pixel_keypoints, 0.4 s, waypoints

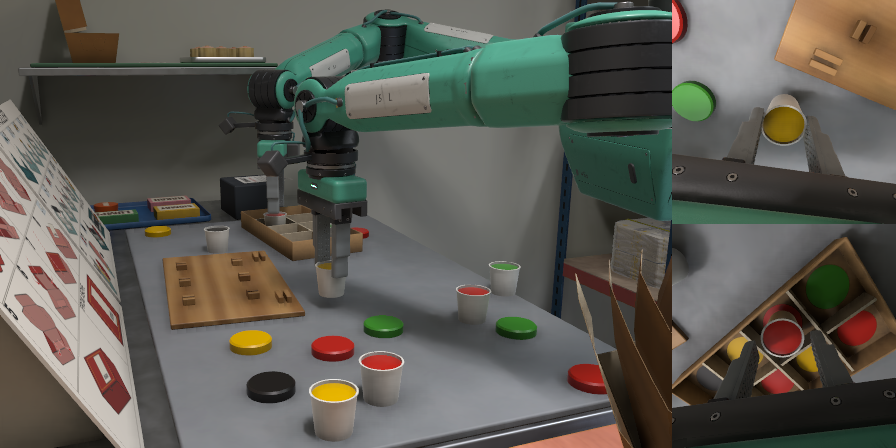R -112 -39 1259, 0 97 24, 6 -24 97, 51. L -7 52 900, 0 97 24, -47 -21 86, 39. Base. Camera 332, 0 -97 -23

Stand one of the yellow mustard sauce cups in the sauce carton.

R473335523472435523475425521 L485355543476479539493490545 B500500500
